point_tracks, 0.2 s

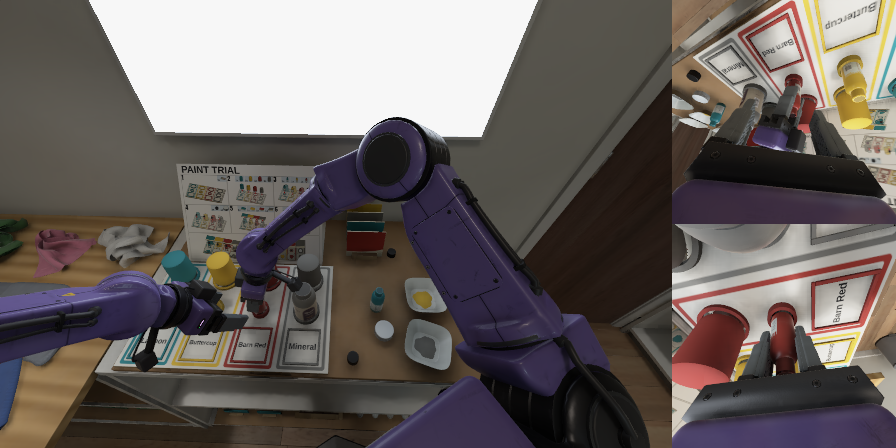R -206 194 667, -26 68 69, -3 70 -71, 32. L -228 179 547, 30 33 89, -80 -42 43, 77. Base. Camera 684, 0 -71 -70
0: (256.6, 273.4, 0.585)
1: (256.7, 290.2, 0.685)
2: (251.5, 308.9, 0.648)
10: (178.0, 305.7, 0.440)
11: (212.1, 296.2, 0.568)
12: (240.9, 322.2, 0.527)
base: (0.000, 0.000, 0.000)

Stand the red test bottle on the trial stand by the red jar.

0: (257.2, 275.4, 0.590)
1: (256.8, 293.3, 0.687)
2: (252.6, 308.5, 0.657)
10: (178.1, 305.8, 0.440)
11: (212.1, 296.1, 0.568)
12: (241.0, 322.2, 0.527)
